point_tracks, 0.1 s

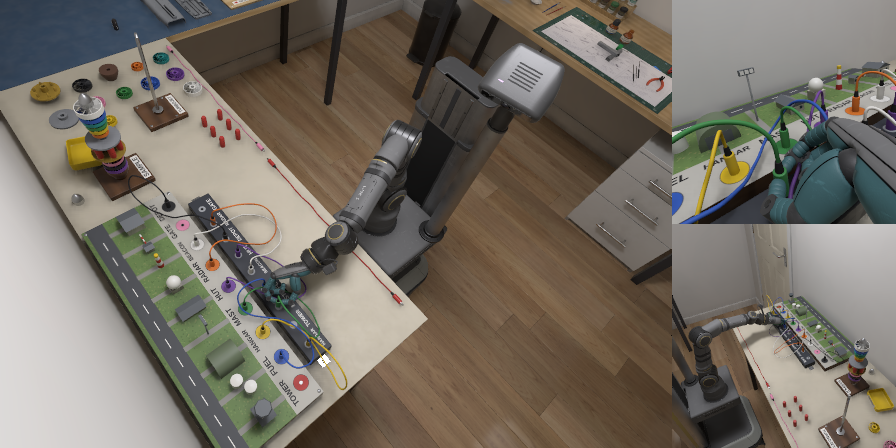R -136 189 980, -25 97 6, -97 -25 -1, 2, tips 15 29 90, 16 49 92, 5 38 54. Base. Camera 987, 13 -53 -84
0: (289.1, 254.4, 0.972)
1: (281.2, 305.0, 0.980)
2: (272.0, 302.6, 0.980)
3: (0.015, 0.029, 0.090)
4: (0.016, 0.049, 0.092)
5: (0.005, 0.038, 0.054)
base: (0.000, 0.000, 0.000)

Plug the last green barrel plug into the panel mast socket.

0: (289.7, 254.9, 0.975)
1: (281.4, 305.2, 0.983)
2: (273.1, 303.1, 0.983)
3: (0.016, 0.035, 0.088)
4: (0.017, 0.042, 0.089)
5: (0.005, 0.037, 0.053)
